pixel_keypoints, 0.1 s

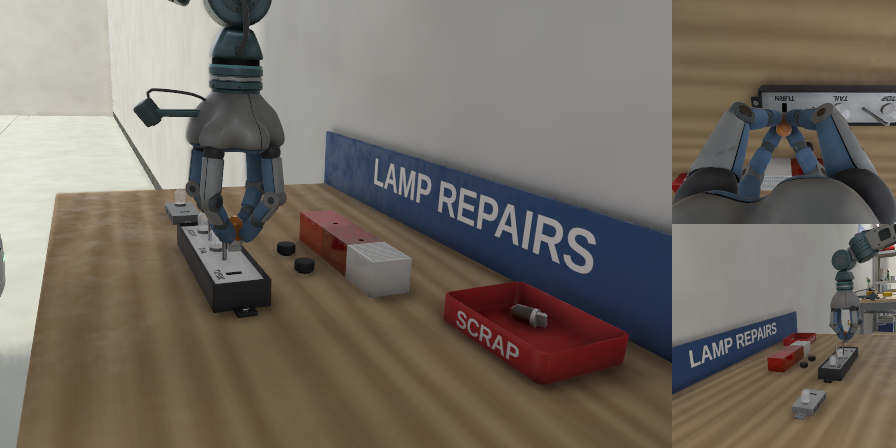R -122 3 680, -5 96 27, 36 -24 90, 13, tips 0 -17 156, 16 0 157, 0 15 157, -16 0 157. Base. Camera 1130, 5 -96 -27

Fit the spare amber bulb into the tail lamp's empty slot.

R399377509395527517403520499t500516491i473501483m501471481r527501483 B500500500
